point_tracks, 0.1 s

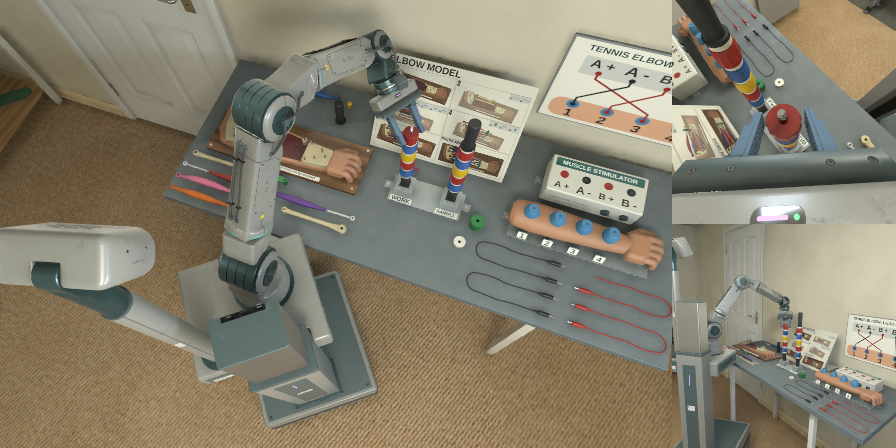R 185 -224 1191, 45 80 40, -83 54 -15, 48. Base. Camera 1324, -8 -39 -92
0: (390.1, 88.8, 1.143)
1: (420.6, 125.9, 1.197)
2: (398.7, 139.9, 1.186)
base: (0.000, 0.000, 0.000)

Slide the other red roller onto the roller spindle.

0: (390.2, 88.8, 1.144)
1: (421.7, 125.2, 1.197)
2: (397.5, 140.6, 1.186)
